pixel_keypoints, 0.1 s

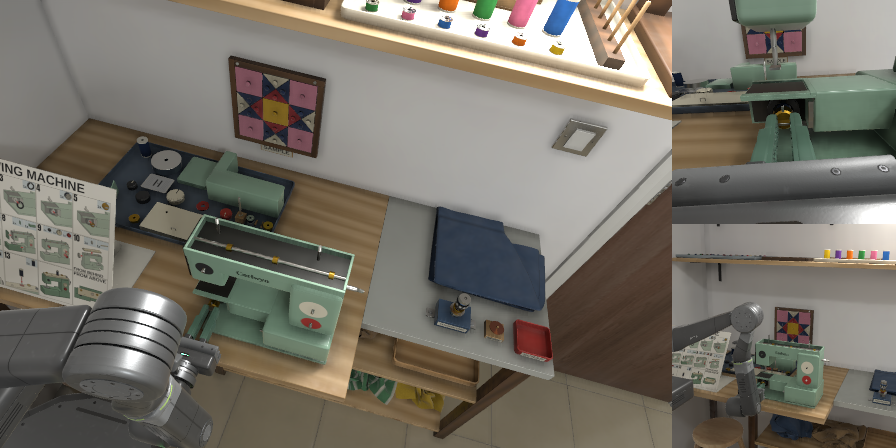R -272 191 890, 23 -73 64, 97 23 -8, 13. Base. Camera 892, 12 -63 -77

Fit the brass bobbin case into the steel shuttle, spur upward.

R349708503371627502379630504 B500500500
